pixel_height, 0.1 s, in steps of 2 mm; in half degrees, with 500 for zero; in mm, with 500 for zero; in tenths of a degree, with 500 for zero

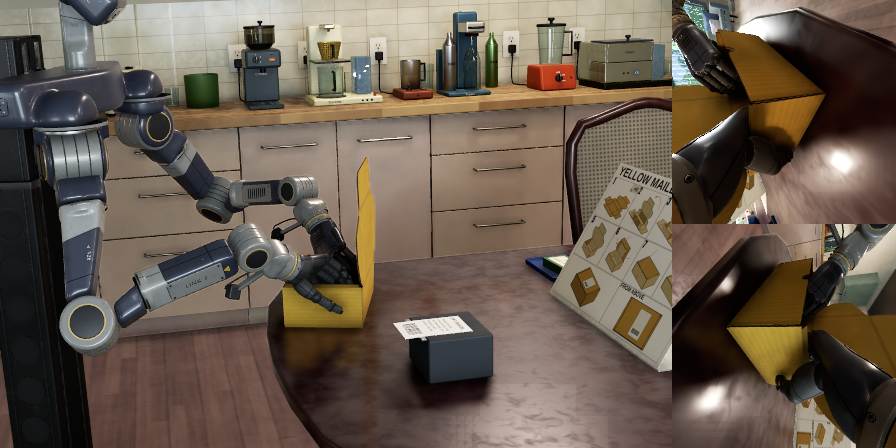R -19 577 1676, 68 73 -5, 16 -8 98, 9, tips 13 36 121, 21 58 123, 4 61 123, -12 64 122, -28 66 109. L 14 597 1891, 67 74 4, 14 -18 97, 4, tips 14 -38 123, 19 -57 124, 5 -56 123, -13 -54 120, -28 -58 109. Base. Camera 1368, -1 24 97, 100 4 0

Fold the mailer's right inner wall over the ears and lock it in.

R337308392498499502491t507524491i499491498m500496499r500496500l500496500 L353285381499501498497t506467483i501516493m500506497r500501499l500499500 B500500500
